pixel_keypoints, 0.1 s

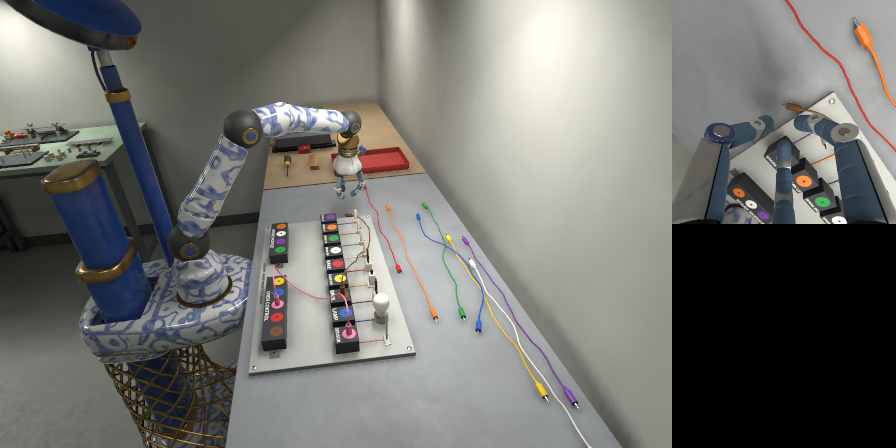R 34 -107 1332, -2 75 66, 44 60 -67, 28, tips 0 -22 147, 19 11 146, -19 11 146. Base. Camera 702, -7 -85 -52

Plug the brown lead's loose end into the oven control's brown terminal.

R511416517507453519514468514t500500500i500500500m500500500 B500500500
